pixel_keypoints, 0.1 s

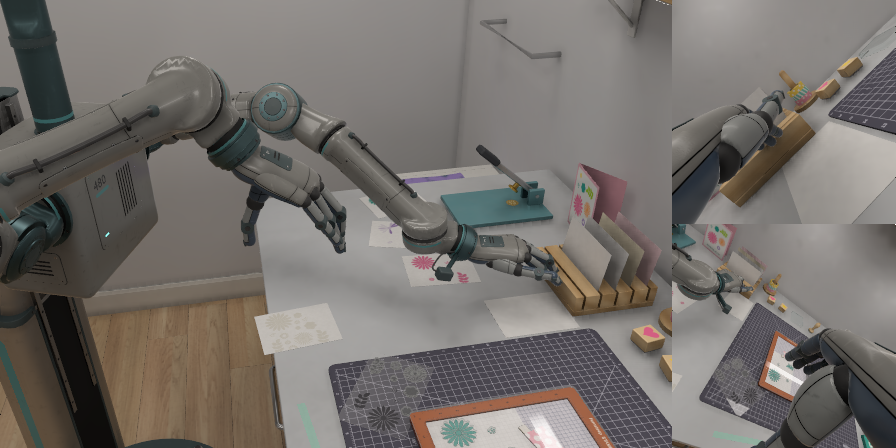R -53 15 818, 2 85 52, 100 -2 0, 93, tips 15 -10 122, 21 103 119, 4 105 123, -13 105 119, -28 101 98. L 338 118 1143, 50 75 44, -87 39 32, 0, tips 56 -104 74, 21 -104 119, 5 -102 123, -12 -106 119, -32 -100 99. Camera 1508, -2 -85 -52

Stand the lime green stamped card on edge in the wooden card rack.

R453388500 L657525500677602500688596500i500500500m499500499r500500500
